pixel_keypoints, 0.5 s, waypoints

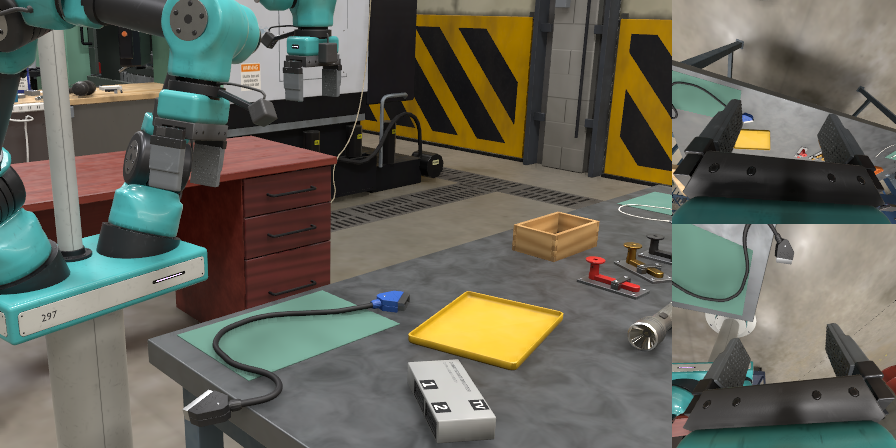R -187 -58 945, -15 98 14, -29 10 -95, 94. L -44 -252 1446, -1 96 28, 64 -21 74, 94. Camera 487, 1 -96 -28

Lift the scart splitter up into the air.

R457368546423507505450497509 L476206500495299500456306500
